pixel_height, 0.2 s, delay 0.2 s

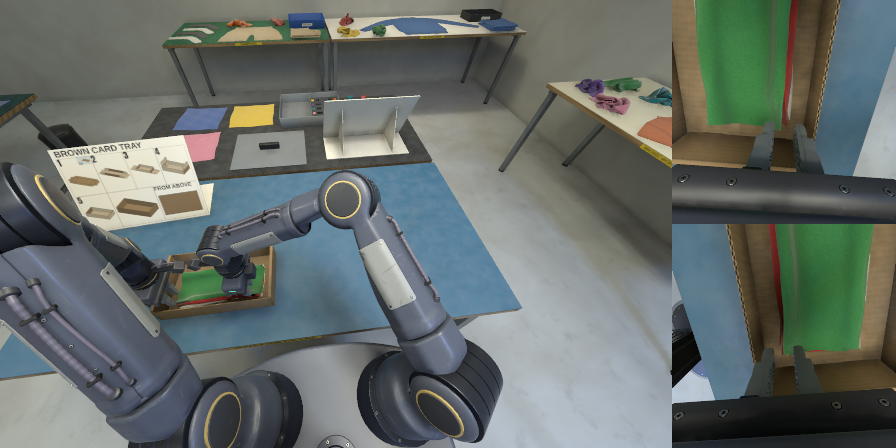R -255 660 287, 0 100 0, -12 0 99, 20. L -461 661 259, 0 100 1, 13 1 -99, 20. Base. Camera 736, 0 78 62, 100 0 0

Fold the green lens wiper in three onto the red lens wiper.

R244282099 L167291098500500500500
